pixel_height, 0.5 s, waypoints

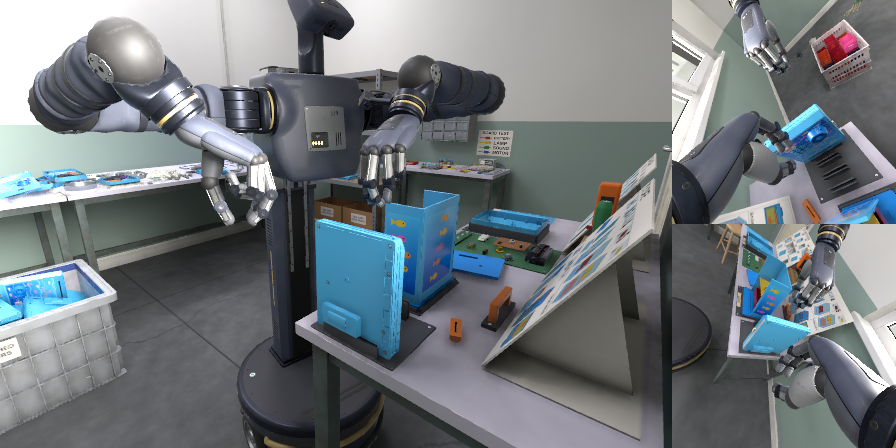R -134 128 459, 0 100 0, 95 0 31, 16, tips 15 32 124, 23 62 125, 6 63 125, -10 40 66, -21 39 59. L 76 129 569, 6 100 -6, 65 1 76, 18, tips 15 -30 125, 24 -63 126, 6 -63 125, -10 -41 65, -22 -39 60. Base. Camera 381, 0 30 96, 100 1 0

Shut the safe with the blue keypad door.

R239214252500500500501t500500500i500500500m500501500r500500500l500500500 L359209241506501506501t500500500i500500500m500500500r500500500l500500500 B500500500
